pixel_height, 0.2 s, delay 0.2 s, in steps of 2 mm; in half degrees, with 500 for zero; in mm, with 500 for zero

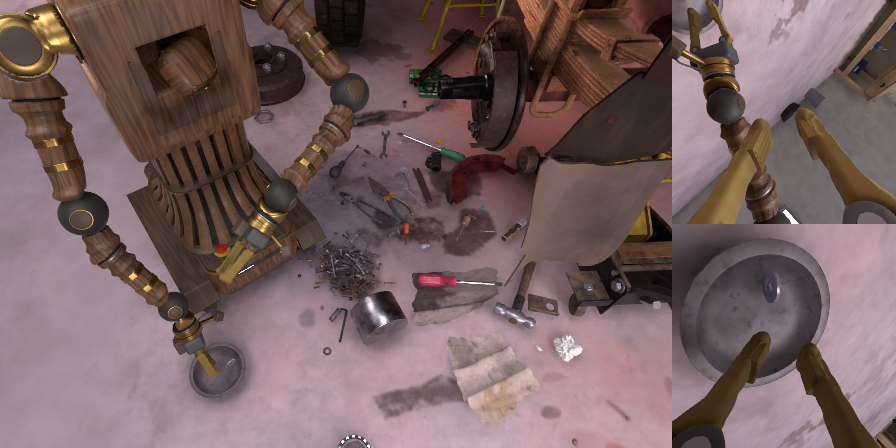R -351 1119 378, 29 86 -42, 44 -50 -74, 28. L -255 807 481, -59 46 -67, 41 -54 -73, 24. Camera 1190, -1 80 61, 100 1 0

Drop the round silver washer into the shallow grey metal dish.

R199351069500500500500 L225272192
